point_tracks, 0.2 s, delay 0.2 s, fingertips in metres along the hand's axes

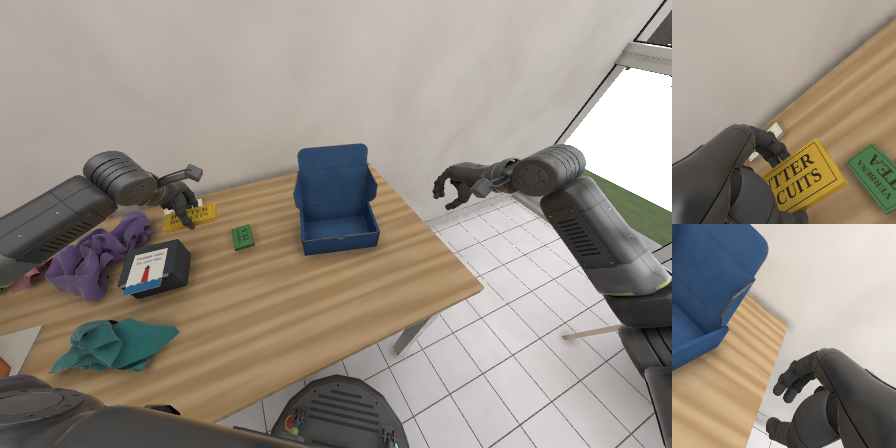R 280 -63 579, -6 53 85, -38 -80 47, 24, tips 15 28 125, 24 67 126, 6 66 126, -10 40 66, -22 39 60. L -384 -23 597, 1 67 75, 35 70 -63, 53, tips 16 -11 124, 24 -79 125, 6 -79 125, -10 -43 56, -22 -42 51. Base. Head 10 45. Camera 1357, -1 -67 -75
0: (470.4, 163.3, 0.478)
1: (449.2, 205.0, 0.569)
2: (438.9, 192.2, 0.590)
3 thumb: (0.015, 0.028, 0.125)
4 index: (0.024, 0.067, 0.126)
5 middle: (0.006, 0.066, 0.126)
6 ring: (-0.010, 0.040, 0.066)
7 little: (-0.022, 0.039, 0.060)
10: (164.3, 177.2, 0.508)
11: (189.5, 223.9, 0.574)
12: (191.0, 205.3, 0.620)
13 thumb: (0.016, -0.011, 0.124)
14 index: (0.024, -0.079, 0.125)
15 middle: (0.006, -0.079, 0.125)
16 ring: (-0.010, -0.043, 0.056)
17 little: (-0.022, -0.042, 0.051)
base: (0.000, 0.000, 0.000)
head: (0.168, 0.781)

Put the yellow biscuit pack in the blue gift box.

0: (470.5, 163.4, 0.478)
1: (449.3, 205.0, 0.569)
2: (438.9, 192.2, 0.590)
3 thumb: (0.015, 0.027, 0.125)
4 index: (0.025, 0.067, 0.126)
5 middle: (0.006, 0.066, 0.125)
7 little: (-0.021, 0.039, 0.059)
10: (204.6, 182.8, 0.495)
11: (224.5, 228.0, 0.566)
12: (225.4, 212.1, 0.603)
13 thumb: (0.017, -0.026, 0.122)
14 index: (0.023, -0.072, 0.124)
15 middle: (0.006, -0.072, 0.123)
17 little: (-0.021, -0.041, 0.051)
head: (0.165, 0.780)
